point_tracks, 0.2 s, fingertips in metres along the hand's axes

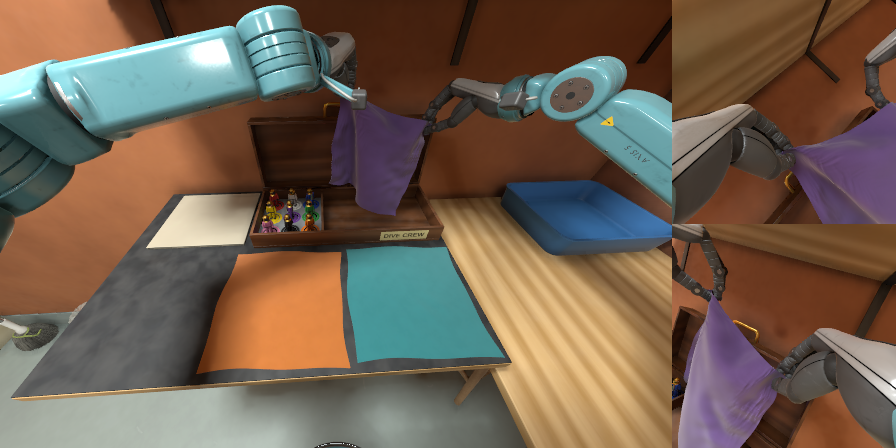R 196 -205 476, -51 37 78, -20 -93 31, 0, tips 16 43 123, 20 55 125, 4 53 124. L 20 -254 430, 21 9 97, -26 97 -4, 0, tips 15 -44 122, 21 -55 124, 4 -55 124. Base. Head -3 43. Camera 429, 0 -73 -68
0: (485.4, 77.0, 0.383)
1: (428.8, 130.2, 0.473)
2: (425.7, 122.8, 0.479)
3 thumb: (0.016, 0.043, 0.123)
4 index: (0.020, 0.055, 0.125)
5 middle: (0.004, 0.053, 0.124)
10: (331.6, 32.8, 0.313)
11: (344.0, 95.4, 0.429)
12: (346.7, 85.6, 0.430)
13 thumb: (0.015, -0.044, 0.122)
14 index: (0.021, -0.055, 0.124)
15 middle: (0.004, -0.055, 0.124)
base: (0.000, 0.000, 0.000)
head: (-0.051, 0.750)

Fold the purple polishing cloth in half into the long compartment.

0: (490.1, 66.1, 0.365)
1: (432.5, 121.6, 0.464)
2: (429.8, 113.6, 0.469)
3 thumb: (0.017, 0.054, 0.119)
4 index: (0.020, 0.045, 0.121)
5 middle: (0.004, 0.053, 0.123)
10: (333.9, 34.0, 0.316)
11: (342.8, 96.9, 0.433)
12: (344.8, 87.2, 0.435)
13 thumb: (0.017, -0.052, 0.119)
14 index: (0.020, -0.047, 0.121)
15 middle: (0.004, -0.054, 0.123)
head: (-0.051, 0.747)
